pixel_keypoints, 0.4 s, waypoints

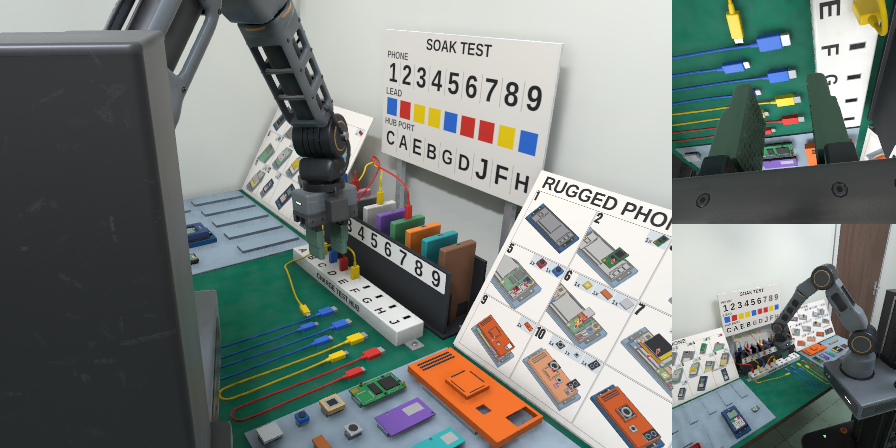R -14 39 900, 6 95 30, 85 -21 49, 32. Base. Camera 1307, 0 -92 -39

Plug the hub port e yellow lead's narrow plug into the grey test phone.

R460444548462550492489542491 B500500500
